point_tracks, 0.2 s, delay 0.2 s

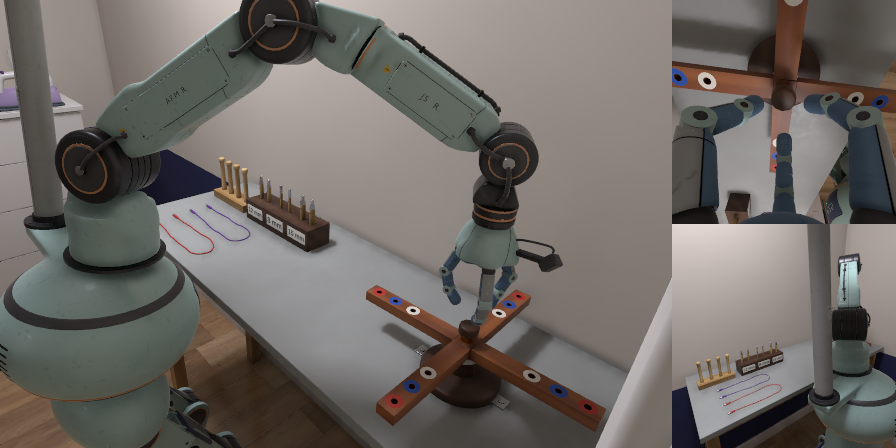R 223 129 696, -3 89 45, -93 13 -33, 46, tips 0 -31 146, 27 15 147, -27 16 147. Base. Camera 575, 3 -90 -44
0: (487.7, 237.9, 0.642)
1: (490.4, 299.4, 0.707)
2: (456.4, 307.4, 0.685)
3: (0.000, -0.031, 0.146)
4: (0.027, 0.015, 0.147)
5: (-0.027, 0.016, 0.147)
base: (0.000, 0.000, 0.000)

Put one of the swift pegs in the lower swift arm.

0: (490.7, 224.2, 0.632)
1: (493.0, 287.9, 0.697)
2: (458.6, 295.6, 0.675)
4: (0.027, 0.015, 0.146)
5: (-0.027, 0.015, 0.147)
